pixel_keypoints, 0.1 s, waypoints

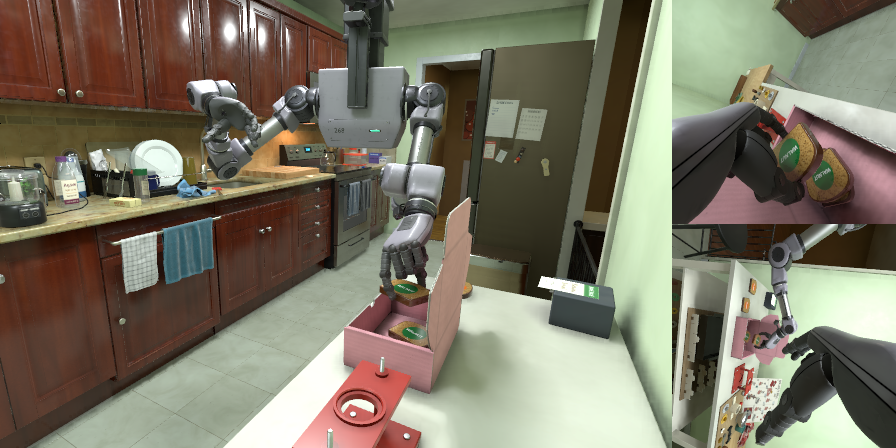R -257 -207 898, 5 72 -69, 100 0 6, 96, tips 15 -12 123, 26 105 124, 5 106 125, -16 106 122, -40 102 103. L 136 120 693, 18 98 -5, 74 -10 67, 43, tips 15 -7 124, 24 -85 126, 5 -45 64, -12 -42 56, -28 -40 51. Base. Camera 404, 2 -97 -24

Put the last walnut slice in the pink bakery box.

R402336500371372500419373500r500500500 L564525504583613497568623512t501491500i499508500m500500500r500500501l500500500 B500500500
